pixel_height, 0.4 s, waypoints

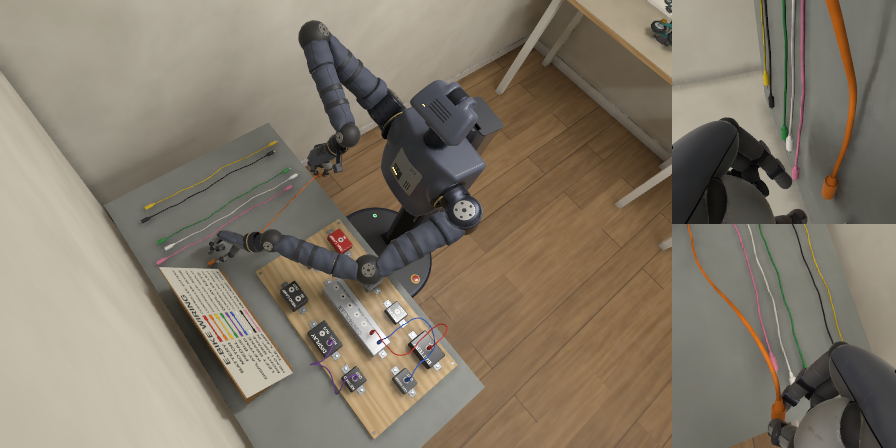R 113 1268 804, 25 97 -3, -96 25 15, 0, tips 15 42 122, 15 64 127, 7 45 63, -10 43 56, -22 38 54. L -227 1397 542, -66 56 -51, 62 1 -78, 10, tips 15 -29 124, 15 -65 125, 6 -44 74, -10 -40 66, -22 -39 59. Base. Camera 1448, 11 89 44, 99 -12 0

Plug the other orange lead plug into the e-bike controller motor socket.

R322173180500500500500t504520490i503479493m500500500r499499500l500500500 L214255050500500500501t500500500i499499500m500500500r500500500l501500499 B500500500
